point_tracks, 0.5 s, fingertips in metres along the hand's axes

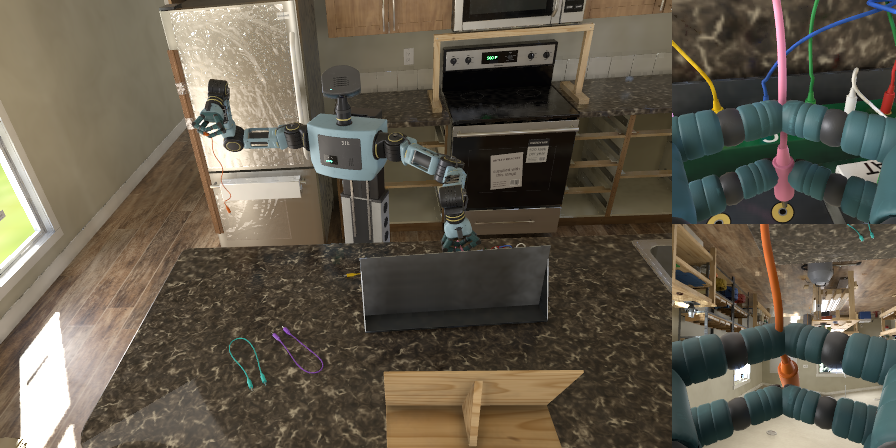R -483 -326 1806, -10 93 -36, 98 3 -20, 0, tips 19 -4 108, 19 5 108, -19 4 105, -19 -6 105. L 417 91 1595, 28 80 53, 96 -24 -16, 0, tips 19 4 107, 19 -6 107, -19 -10 107, -19 10 106. Base. Camera 1146, -8 -84 -54
0: (212.3, 109.0, 1.849)
1: (203.7, 136.0, 1.808)
2: (208.6, 136.0, 1.804)
3 thumb: (0.019, -0.004, 0.108)
4 index: (0.019, 0.005, 0.108)
5 middle: (-0.019, 0.004, 0.105)
6 ring: (-0.019, -0.006, 0.105)
10: (455.5, 221.5, 1.531)
11: (464.0, 249.8, 1.594)
12: (458.0, 251.2, 1.597)
13 thumb: (0.019, 0.004, 0.107)
14 index: (0.019, -0.006, 0.107)
15 middle: (-0.019, -0.010, 0.107)
16 ring: (-0.019, 0.010, 0.106)
base: (0.000, 0.000, 0.000)

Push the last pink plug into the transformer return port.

0: (212.1, 109.1, 1.849)
1: (203.5, 136.1, 1.808)
2: (208.6, 136.1, 1.804)
3 thumb: (0.019, 0.008, 0.097)
4 index: (0.019, -0.013, 0.090)
5 middle: (-0.019, -0.009, 0.093)
6 ring: (-0.019, 0.008, 0.093)
10: (456.7, 225.6, 1.520)
11: (465.3, 253.7, 1.583)
12: (459.1, 255.1, 1.586)
13 thumb: (0.019, -0.007, 0.097)
14 index: (0.019, 0.011, 0.091)
15 middle: (-0.019, 0.007, 0.091)
16 ring: (-0.019, -0.007, 0.091)
